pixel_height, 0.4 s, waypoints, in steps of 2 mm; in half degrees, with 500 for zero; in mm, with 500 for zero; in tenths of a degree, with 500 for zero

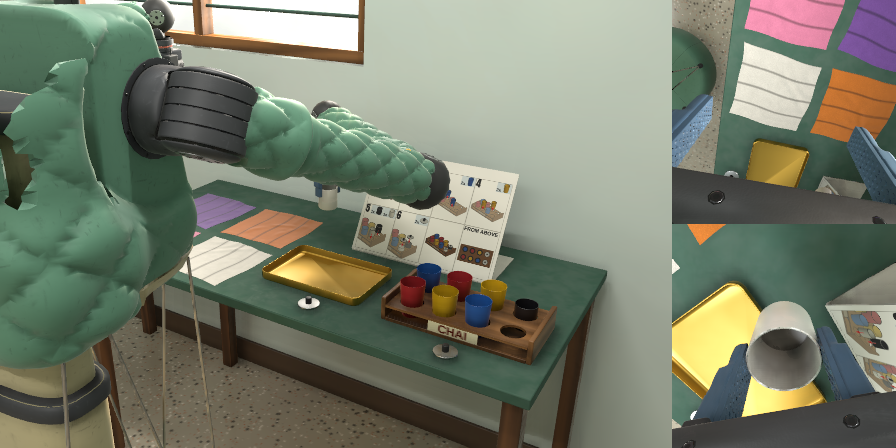R -19 658 1811, 0 100 0, 79 0 62, 52. L -452 403 1823, 0 100 0, 51 0 86, 110. Base. Camera 1626, 0 39 92, 100 -1 0

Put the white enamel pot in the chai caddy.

R367206484499500500495 L164096612500500500500 B500500500
